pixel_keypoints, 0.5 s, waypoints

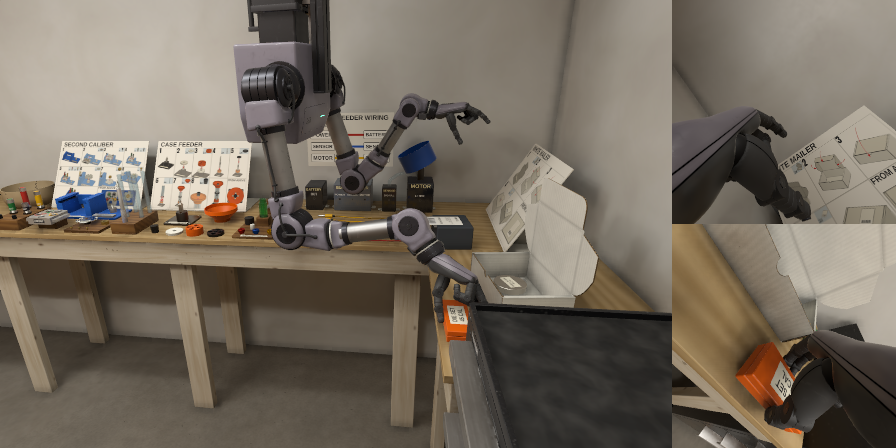R 263 201 897, -4 99 -13, 99 2 -13, 48, tips 15 12 124, 23 76 125, 5 76 125, -12 41 58, -27 38 53. L 453 -310 1378, 65 75 13, -73 57 38, 62, tips 15 6 124, 25 -99 125, 5 -43 74, -11 -40 66, -27 -38 59. Base. Camera 535, -2 -94 -35

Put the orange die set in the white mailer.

R624501471613586467638587471t502530494i499485497m500485496r500502498l500502498 L613317500626369498645348501t500500500i500499500m500500500r500500500l500500500 B500500500
